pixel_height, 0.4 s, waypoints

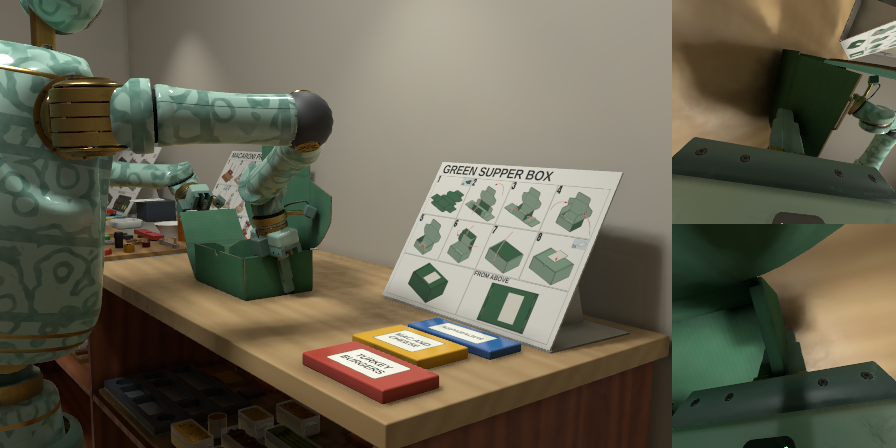R -101 307 1370, 20 97 14, 58 0 -81, 9. L -293 240 1608, 47 59 -66, 34 -81 -48, 0. Base. Camera 327, 0 13 99, 100 0 0

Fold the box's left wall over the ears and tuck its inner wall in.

R285287014502500500491 L220236087514500510580 B500500500
